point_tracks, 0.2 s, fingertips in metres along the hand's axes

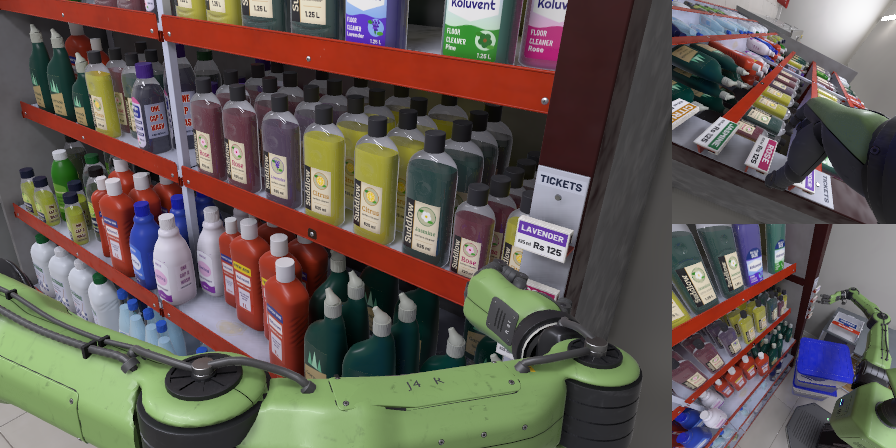R 213 78 643, 55 -19 81, -82 -29 49, 52, tips 15 1 124, 15 93 125, 6 44 74, -10 40 66. Base. Camera 534, 0 -89 -46
0: (485.5, 326.6, 0.545)
1: (552.3, 301.8, 0.625)
2: (490.4, 280.0, 0.660)
3 thumb: (0.015, 0.001, 0.124)
4 index: (0.015, 0.093, 0.125)
5 middle: (0.006, 0.044, 0.074)
6 ring: (-0.010, 0.040, 0.066)
base: (0.000, 0.000, 0.000)

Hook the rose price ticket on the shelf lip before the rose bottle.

0: (485.9, 328.1, 0.563)
1: (555.9, 301.7, 0.637)
2: (495.8, 280.2, 0.675)
6 ring: (-0.011, 0.040, 0.066)
